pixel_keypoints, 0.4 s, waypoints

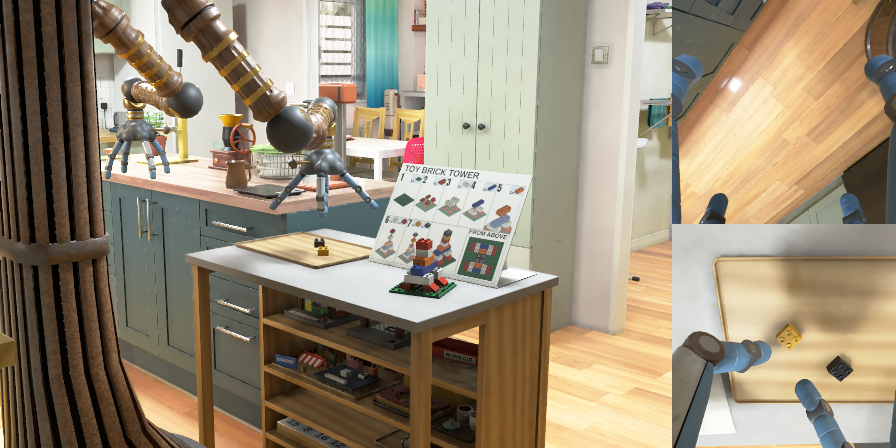R -38 -36 2282, 0 99 17, 7 -17 98, 42, tips 0 -31 179, 142 0 161, 0 30 179, -146 0 158. L -683 -181 2770, 0 98 19, 64 14 -76, 195, tips 0 110 179, 110 0 179, 0 -110 179, -110 0 179. Base. Camera 529, 0 -98 -19

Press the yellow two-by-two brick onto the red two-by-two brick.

R486453509485518508487511512t500500500i504500497m500500500r500500500 L301369500 B500500500
